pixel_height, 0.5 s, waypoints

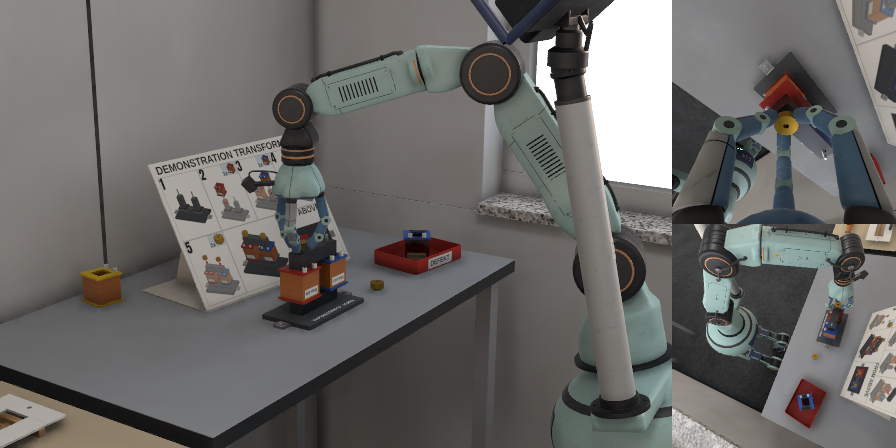R -69 570 1866, 0 100 0, 29 0 96, 21, tips 0 -16 146, 18 10 146, -16 9 146. Base. Camera 717, 0 28 96, 100 1 0

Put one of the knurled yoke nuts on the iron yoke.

R297241147501626500485t501508496i488494495m510494495 B500500500
